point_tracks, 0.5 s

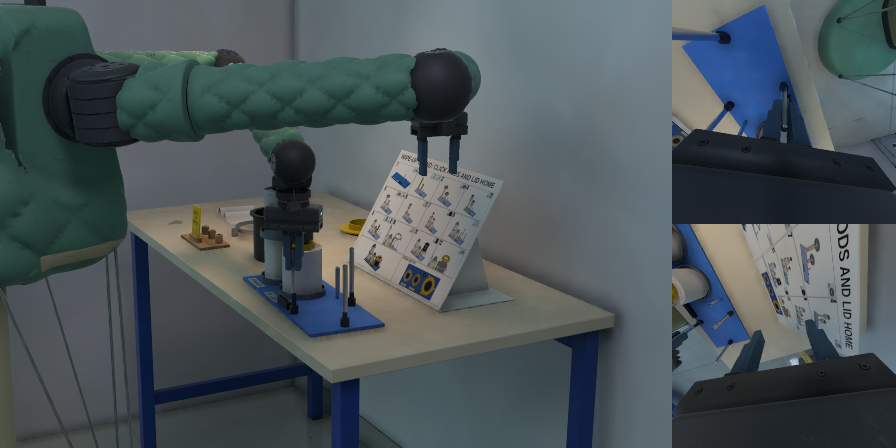R 215 -116 2182, 0 97 24, 94 -8 34, 58. L -85 80 2084, -1 97 24, -99 -5 16, 9. Base. Camera 697, 0 -97 -24
0: (438.6, 111.2, 2.153)
1: (420.2, 169.2, 2.169)
2: (453.8, 166.8, 2.195)
10: (292.4, 204.8, 2.054)
11: (285.7, 262.5, 2.086)
12: (299.8, 263.3, 2.081)
base: (0.000, 0.000, 0.000)

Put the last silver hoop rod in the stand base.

0: (438.4, 111.1, 2.153)
1: (420.1, 169.1, 2.169)
2: (453.7, 166.7, 2.195)
10: (292.4, 208.7, 2.056)
11: (287.8, 266.4, 2.087)
12: (297.5, 267.0, 2.084)
